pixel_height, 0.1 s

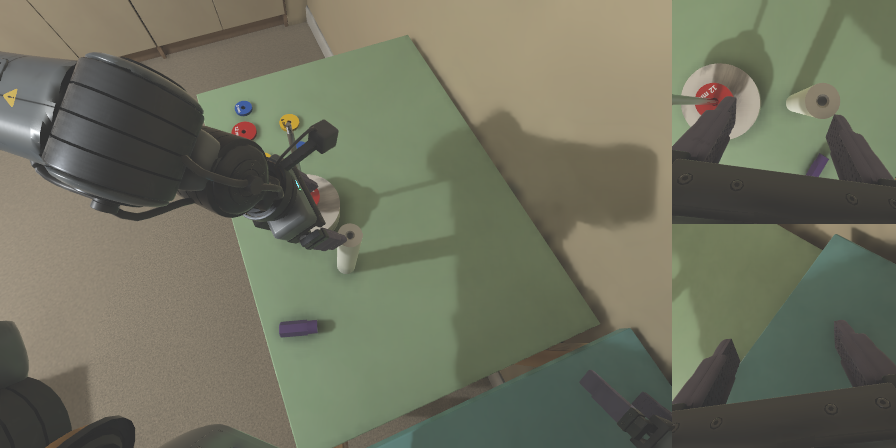R 442 539 -74, 0 80 60, 91 25 -33, 94. L -23 426 182, 40 90 18, 44 -1 -90, 90. Base. Head 19 69. Camera 657, 0 93 36, 100 0 0

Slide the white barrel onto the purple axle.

R618393118 L340224236498495506500 B500500500
